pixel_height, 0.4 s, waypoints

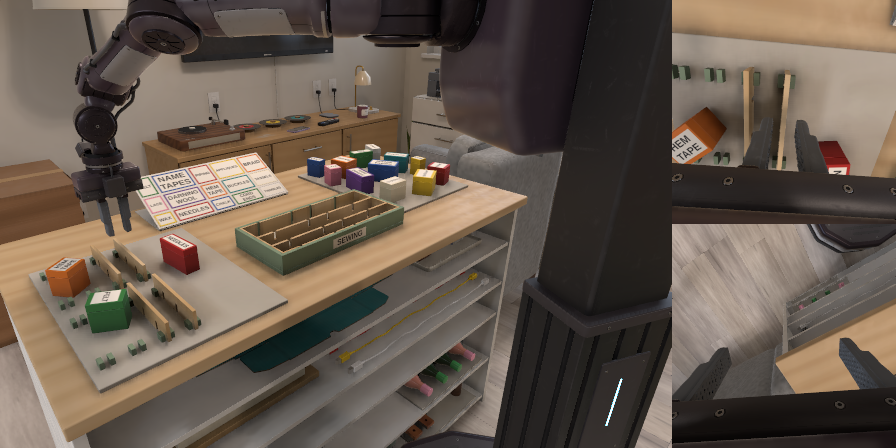R 552 299 1108, 0 100 0, -95 0 -31, 110. L -435 381 830, 0 100 0, 74 0 68, 22. Base. Camera 467, 0 41 91, 100 0 0

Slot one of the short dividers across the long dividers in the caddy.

R559148168500500500500 L123249035500500500500 B500500500
